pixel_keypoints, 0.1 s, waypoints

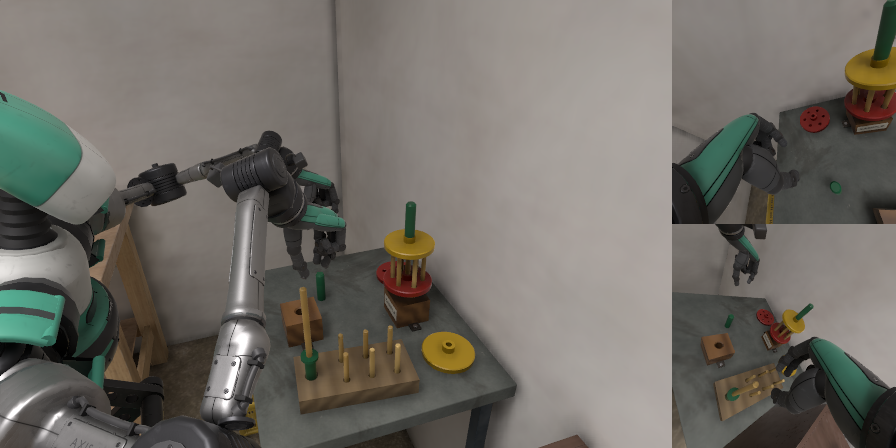R -37 66 690, 5 88 48, 61 -40 68, 25, tips 15 26 124, 24 67 126, 6 67 125, -10 40 66, -22 39 60. L -30 -16 1048, 15 93 32, -80 31 -51, 26, tips 15 -18 125, 16 -73 125, 6 -44 73, -10 -41 66, -21 -39 60. Base. Camera 687, -4 -88 -48

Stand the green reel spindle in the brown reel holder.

R465464505464571508479554505t500499499i500500500m500499500r500500500l500501501 L491429511490502510506493513t500499500i500498500m500500500r500501500l500500500 B501499500
